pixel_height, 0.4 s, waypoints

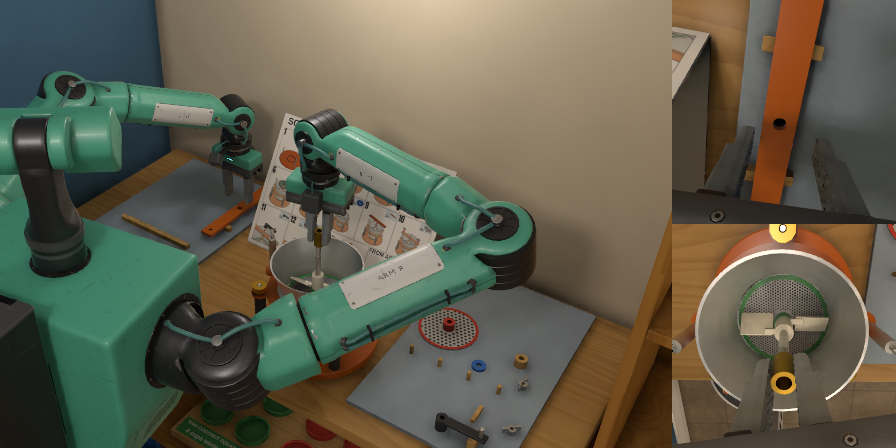R -6 865 1163, 0 100 0, 92 0 -38, 17. L -196 1042 1557, 0 100 1, -83 0 56, 46. Base. Camera 1108, 2 58 81, 100 -3 0

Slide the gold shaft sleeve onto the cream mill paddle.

R318247216500501501483 L238193066
